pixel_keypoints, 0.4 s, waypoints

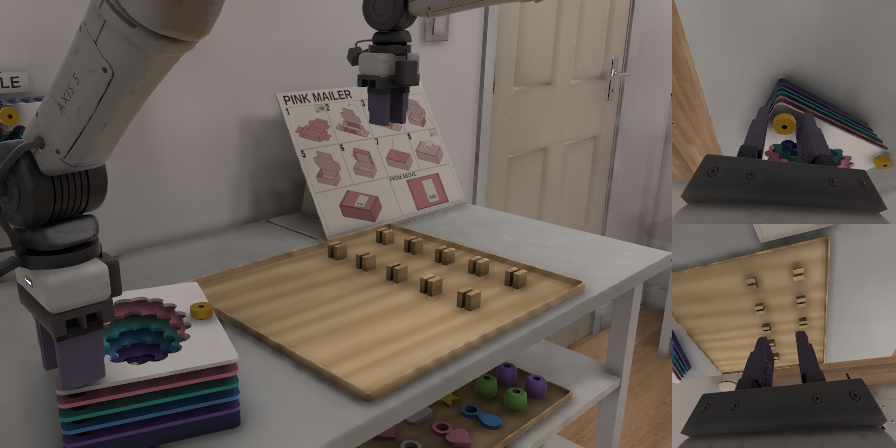R 86 -179 1108, -1 96 29, 74 -19 65, 30. L -243 127 613, 0 95 30, -65 -23 73, 36. Base. Camera 400, 0 -96 -29

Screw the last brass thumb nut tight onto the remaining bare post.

R553228500 L222519502207702468267702535 B500500500
